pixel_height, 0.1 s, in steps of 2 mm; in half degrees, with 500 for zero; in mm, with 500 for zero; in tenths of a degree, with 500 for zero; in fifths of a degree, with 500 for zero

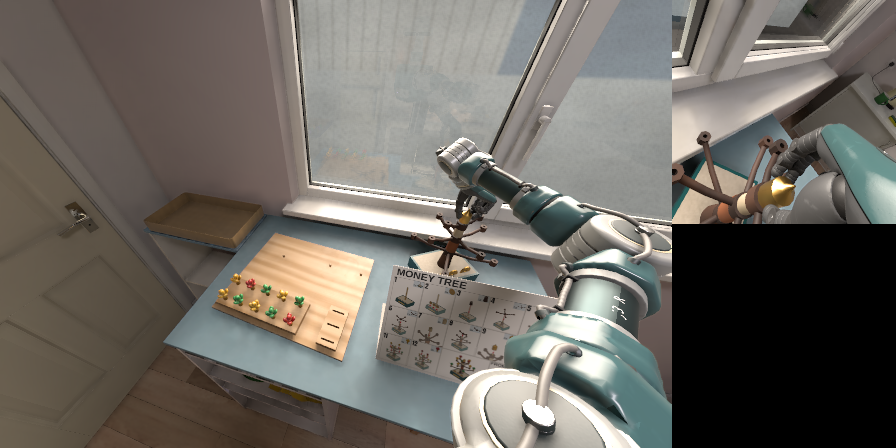R 403 424 549, 2 100 -1, 99 -1 12, 26, tips 16 25 124, 24 67 126, 6 66 126, -11 42 56, -22 42 51. Base. Head -30 40. Camera 1615, 0 64 76, 100 0 0

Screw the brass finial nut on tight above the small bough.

R466213595498448506506t500496500i500504500m500504499r500500501l501499500 B500500500
